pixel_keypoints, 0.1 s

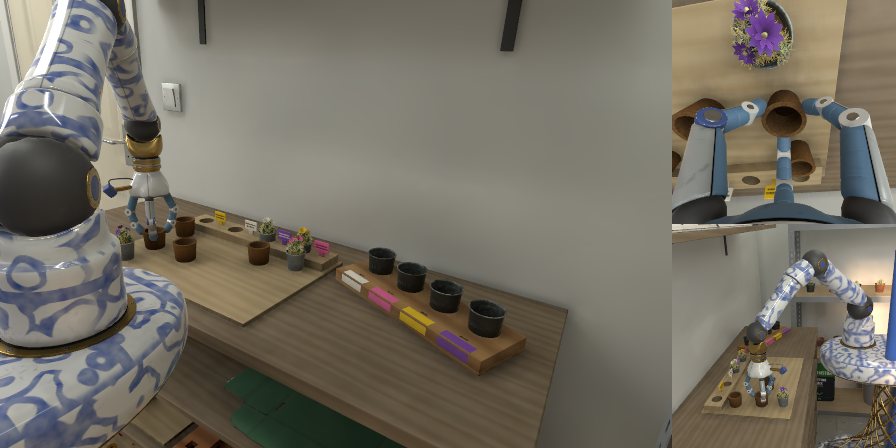R -440 15 1040, -5 94 33, -34 -33 88, 46, tips 0 -31 146, 27 15 146, -28 16 146. Base. Camera 435, 5 -94 -33

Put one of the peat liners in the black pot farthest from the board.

R313431497318508504318498491t500506499i494496498m507496498 B500500500
